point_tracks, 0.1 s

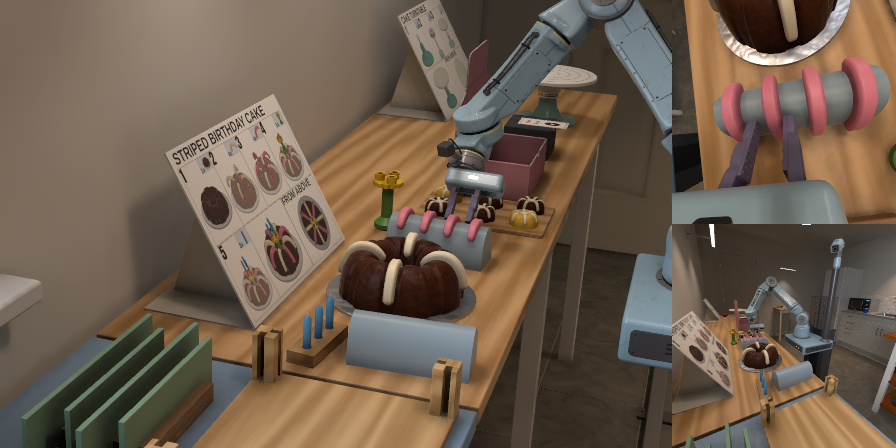R 212 -17 2031, -29 89 -36, -92 -16 34, 27. Base. Camera 753, 4 -94 -35
0: (467.7, 156.6, 2.075)
1: (463.7, 215.6, 2.023)
2: (439.1, 211.5, 2.040)
base: (0.000, 0.000, 0.000)

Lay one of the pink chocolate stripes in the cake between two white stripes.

0: (467.7, 156.6, 2.075)
1: (460.3, 215.0, 2.026)
2: (442.5, 212.0, 2.037)
